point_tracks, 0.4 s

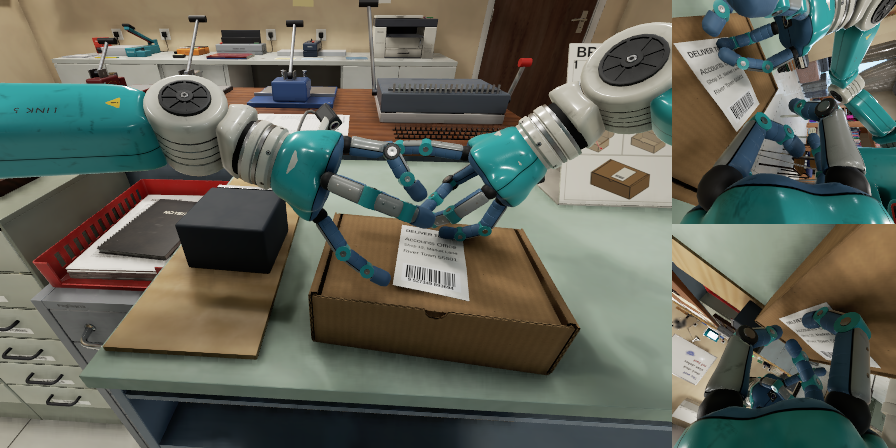R 113 -14 389, -67 50 55, -26 54 -80, 10, tips 0 -12 123, 34 0 120, 0 12 123, -95 0 108. L 66 -14 298, 93 36 1, 35 -92 -15, 72, tips 0 16 123, -17 0 87, 0 -69 123, -53 0 123. Base. Head 17 33. Camera 1049, 0 -84 -55
0: (525.2, 150.3, 0.324)
1: (427.6, 205.3, 0.401)
2: (427.0, 217.7, 0.377)
3: (0.000, -0.012, 0.123)
4: (0.034, 0.000, 0.120)
5: (0.000, 0.012, 0.123)
6: (-0.095, 0.000, 0.108)
10: (286.2, 162.7, 0.297)
11: (425.2, 161.8, 0.291)
12: (387.1, 253.1, 0.305)
13: (0.000, 0.016, 0.123)
14: (-0.017, 0.000, 0.087)
15: (0.000, -0.069, 0.123)
16: (-0.053, 0.000, 0.123)
base: (0.000, 0.000, 0.000)
head: (0.297, 0.581)

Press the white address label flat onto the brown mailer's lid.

0: (526.9, 153.7, 0.325)
1: (428.6, 207.5, 0.402)
2: (428.1, 219.8, 0.378)
4: (0.046, 0.000, 0.122)
5: (0.000, 0.011, 0.124)
6: (-0.095, 0.000, 0.109)
10: (291.2, 165.9, 0.321)
11: (419.7, 165.5, 0.315)
12: (384.5, 249.3, 0.330)
15: (0.000, -0.069, 0.124)
